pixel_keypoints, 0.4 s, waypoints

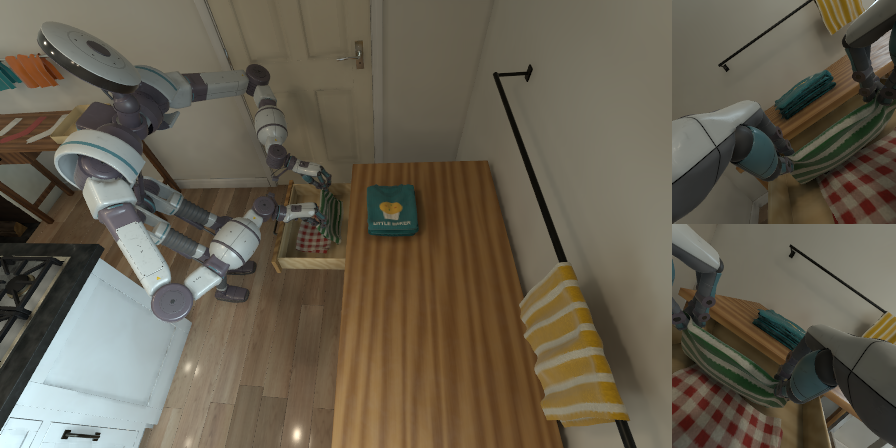R -68 -6 1362, 52 48 71, 85 -34 -40, 0, tips 23 45 155, 31 64 155, 6 65 155. L -52 -170 1479, 53 56 64, -83 16 54, 0, tips 22 -45 154, 33 -65 156, 6 -65 155. Base. Camera 1886, -12 -58 -81

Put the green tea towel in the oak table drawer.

R464476504479499504483496504t501526491i498484494m501493496 L472418503485445503488443503t502476491i496517493m500506497 B500500500
